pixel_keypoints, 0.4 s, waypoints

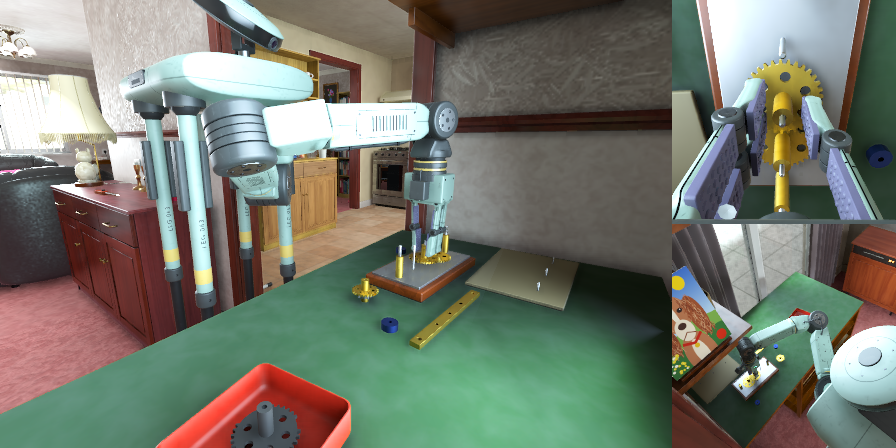R 186 42 685, 1 97 25, -73 -17 67, 26. Base. Camera 1083, -1 -97 -25

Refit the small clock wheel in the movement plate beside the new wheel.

R591419483 B500500500
